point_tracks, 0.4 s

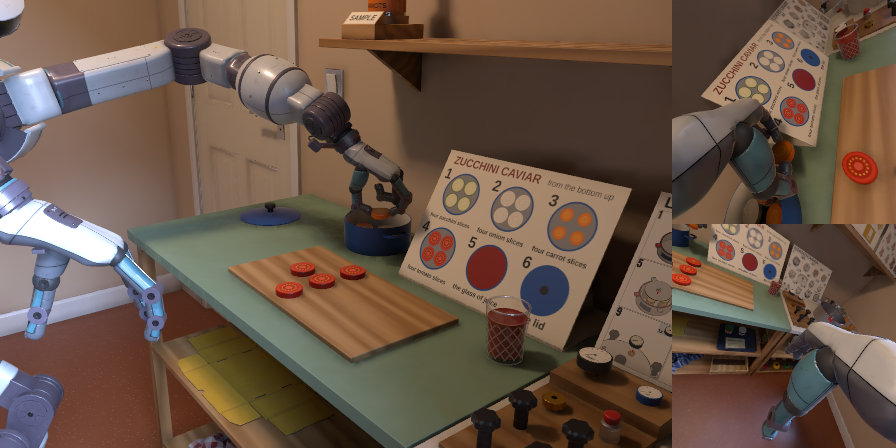R -299 124 764, 1 95 32, 100 -3 8, 119, tips 21 -14 152, 30 130 154, 6 130 155. L 102 -20 1383, 8 92 38, -96 -4 29, 21, tips 24 -29 133, 25 -87 135, 9 -54 84. Base. Camera 543, 0 -95 -32
0: (80.6, 231.6, 0.726)
1: (35.8, 325.5, 0.758)
2: (151.0, 320.4, 0.769)
3: (0.021, -0.014, 0.152)
4: (0.030, 0.130, 0.154)
5: (0.006, 0.130, 0.155)
10: (377.2, 162.9, 1.338)
11: (371.4, 213.7, 1.389)
12: (389.2, 214.3, 1.377)
13: (0.024, -0.029, 0.133)
14: (0.025, -0.087, 0.135)
15: (0.009, -0.054, 0.084)
base: (0.000, 0.000, 0.000)

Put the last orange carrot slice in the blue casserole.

0: (80.7, 231.3, 0.726)
1: (35.9, 325.3, 0.758)
2: (151.0, 320.2, 0.769)
10: (378.4, 154.4, 1.429)
11: (375.7, 201.1, 1.487)
12: (390.8, 202.0, 1.471)
13: (0.024, -0.031, 0.133)
14: (0.025, -0.085, 0.134)
15: (0.009, -0.055, 0.084)
